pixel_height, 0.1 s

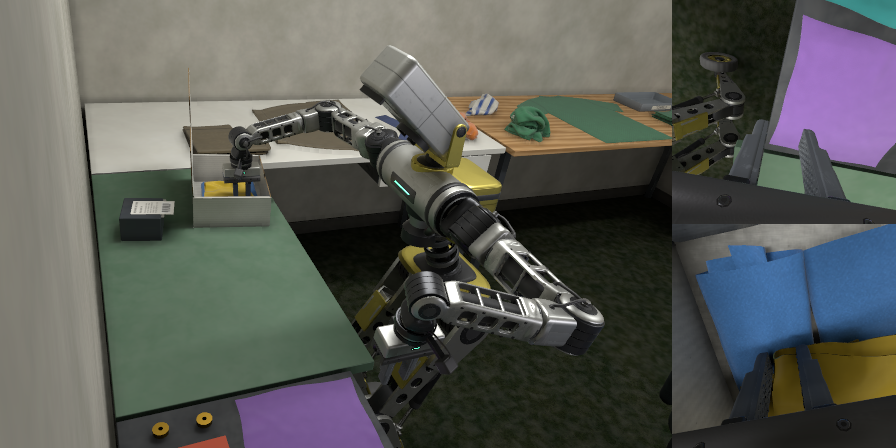R -202 866 1590, 5 100 1, -96 5 -28, 24. L 189 731 745, -6 99 16, -93 0 -38, 31. Base. Camera 895, 6 50 86, 99 -11 0

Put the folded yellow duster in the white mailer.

R240199028500500499492 L393373164 B500500500
